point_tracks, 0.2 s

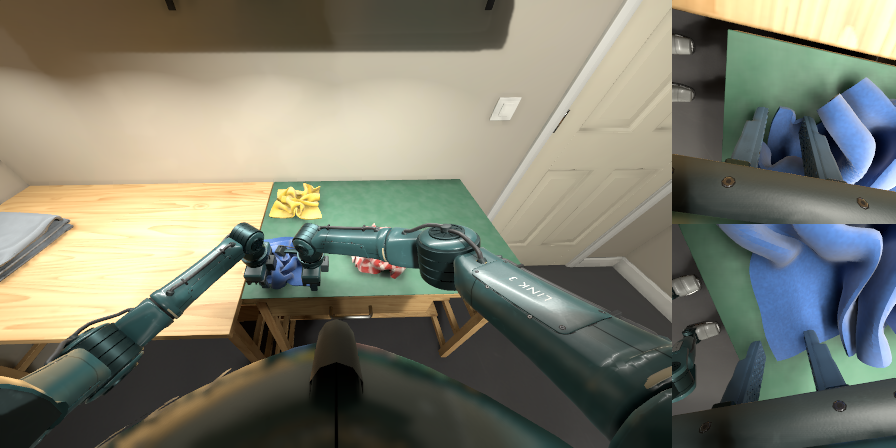R -65 172 695, 0 65 76, -1 -76 65, 39. L -213 168 698, -1 65 76, 0 -76 65, 32. Base. Head 0 45. Camera 1409, 0 -71 -71
0: (310.6, 258.1, 0.604)
1: (313.2, 288.3, 0.676)
2: (314.2, 270.4, 0.715)
10: (255.7, 256.9, 0.606)
11: (267.3, 270.0, 0.715)
12: (263.9, 285.7, 0.681)
base: (0.000, 0.000, 0.000)
head: (0.001, 0.787)

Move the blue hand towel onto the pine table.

0: (310.7, 258.8, 0.606)
1: (313.2, 288.7, 0.678)
2: (314.3, 270.9, 0.717)
10: (256.1, 257.7, 0.610)
11: (267.6, 270.7, 0.718)
12: (264.3, 286.4, 0.684)
head: (0.002, 0.786)
